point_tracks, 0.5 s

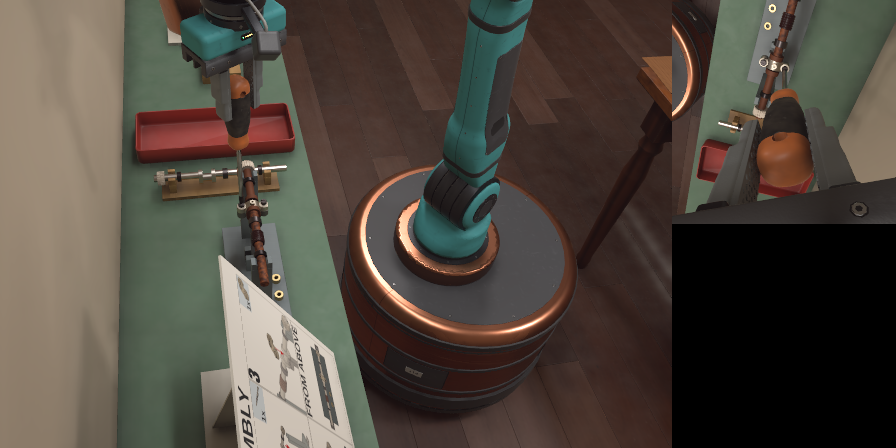R -119 -148 785, -8 65 75, -74 47 -48, 31. Camera 1684, 8 -65 -75
0: (233.0, 13.2, 0.694)
1: (254.0, 93.9, 0.797)
2: (219.7, 109.8, 0.772)

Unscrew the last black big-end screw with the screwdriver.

0: (233.3, 16.5, 0.698)
1: (244.0, 101.2, 0.793)
2: (230.5, 107.5, 0.784)
